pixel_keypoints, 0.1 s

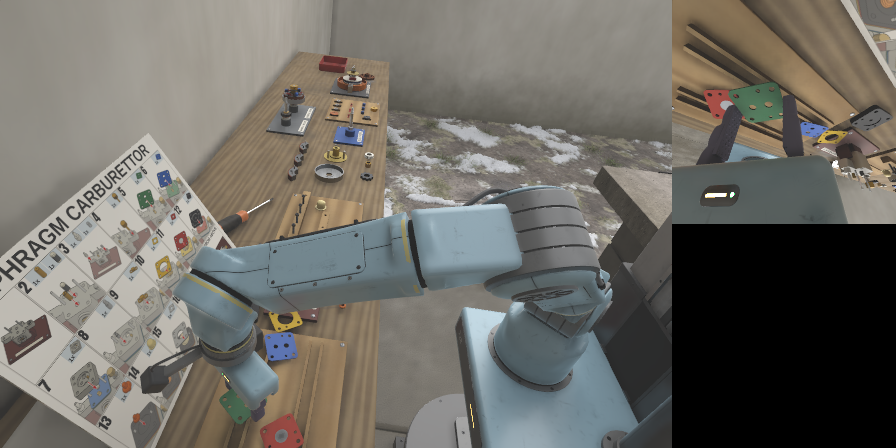R -144 225 553, -8 79 60, -71 -47 52, 50. Camera 579, 8 -79 -60

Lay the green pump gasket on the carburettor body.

R407595560426697561396661544
